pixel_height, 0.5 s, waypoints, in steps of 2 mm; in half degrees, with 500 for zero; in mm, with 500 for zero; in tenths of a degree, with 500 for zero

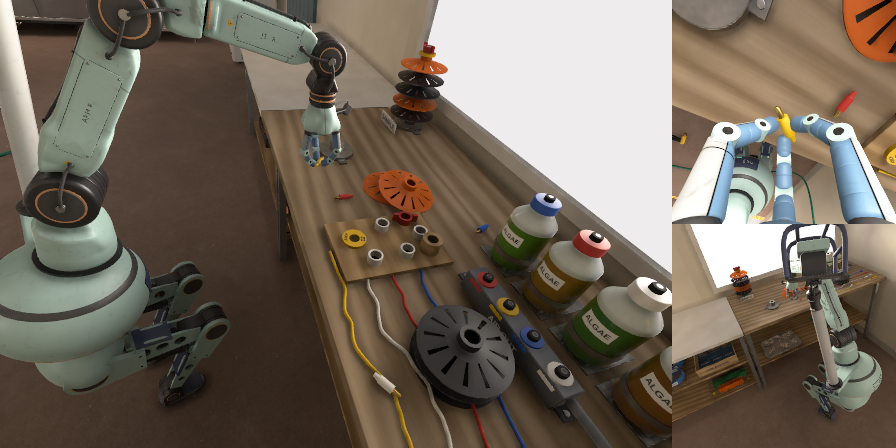R -1 453 736, 0 100 0, 26 0 -97, 15, tips 0 -15 145, 14 9 145, -13 8 145. Base. Camera 1324, 7 67 74, 99 -10 0

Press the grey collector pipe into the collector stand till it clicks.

R316163429500493499486t501502500i487495493m508500497
